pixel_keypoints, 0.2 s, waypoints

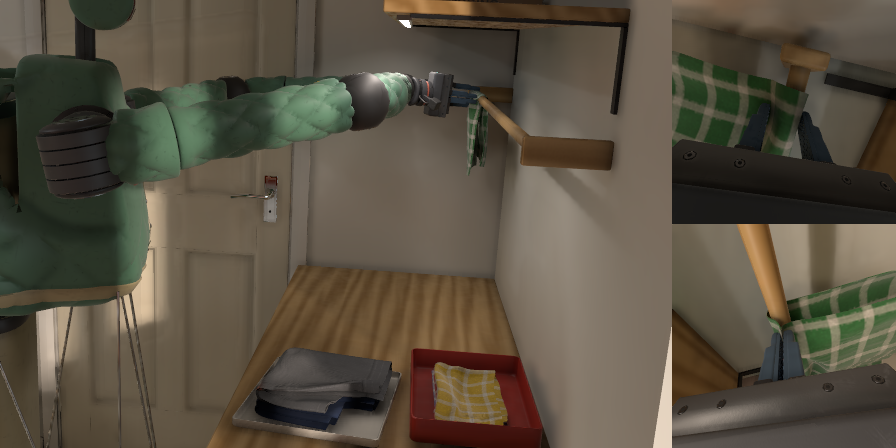R 359 -332 2107, 96 7 25, -13 96 24, 2. L 399 -368 2300, 99 8 11, 11 -96 -24, 35. Base. Camera 1529, 5 -97 -23

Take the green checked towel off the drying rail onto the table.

R591305500634308501633316500 L595306501637295500634329501 B500500500
